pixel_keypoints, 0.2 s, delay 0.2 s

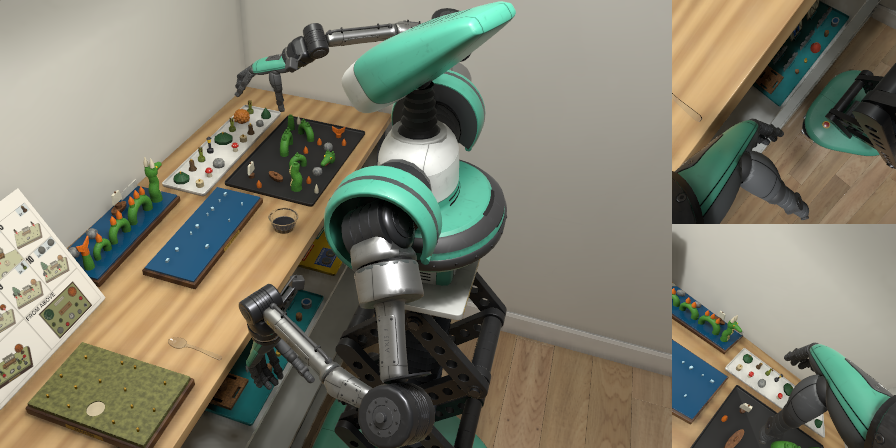R -192 -315 1639, -22 73 64, -93 -36 9, 96, tips 15 -12 123, 21 106 124, 4 106 125, -13 107 122, -28 104 102. L -89 312 1320, 53 81 25, 61 -16 -78, 96, tips 15 12 123, 21 -106 124, 4 -106 125, -13 -107 122, -28 -104 102. Base. Camera 1035, 1 -79 -62

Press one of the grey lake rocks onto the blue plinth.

R455276553468346549428324551t500500500i500500500m500500500r500500500 L423659500472727500441725500 B500500500
